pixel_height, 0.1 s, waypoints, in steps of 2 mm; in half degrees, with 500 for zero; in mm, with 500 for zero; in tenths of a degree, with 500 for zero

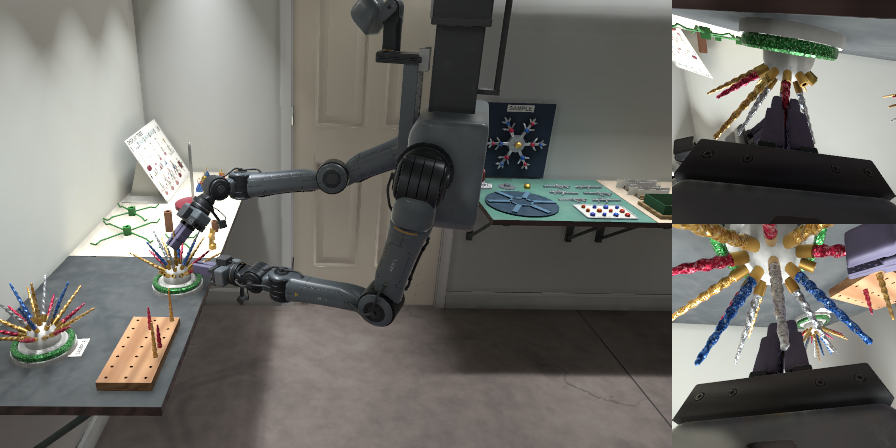R -456 690 1458, -55 69 -47, 66 1 -76, 9. L -375 746 1421, -88 11 45, -46 -3 -89, 8. Base. Camera 1594, 1 39 92, 100 -3 0

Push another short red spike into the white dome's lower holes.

R175246447500500499491 L198268421499500498492 B500500501
